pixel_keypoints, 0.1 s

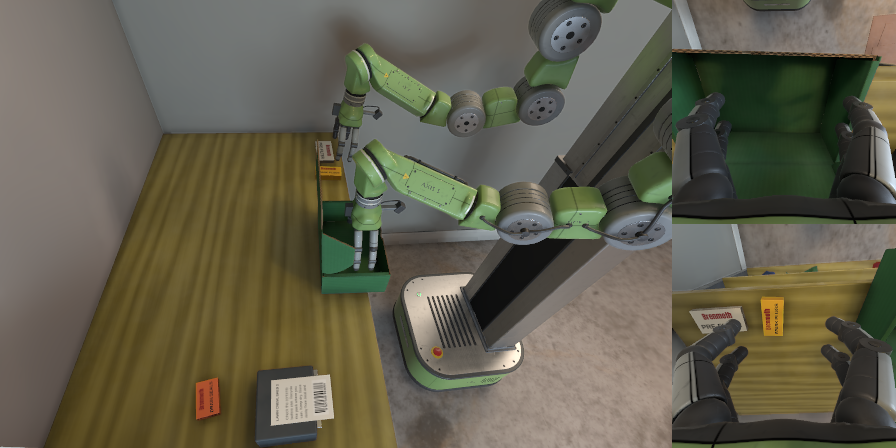R 20 -243 1027, -19 65 74, 8 76 -65, 94, tips 18 -56 147, 18 55 147, -18 55 147, -18 -55 147. L 62 44 848, -6 65 75, 8 76 -65, 126, tips 18 74 146, 18 -74 146, -18 -74 146, -18 74 147. Base. Camera 1546, 7 -65 -76

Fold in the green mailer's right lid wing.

R514328502503360511507402492t500481499i500519499m500519499r500481499 L525487552523566551516500544t500500500i500500500m500500499r500500500 B500500500
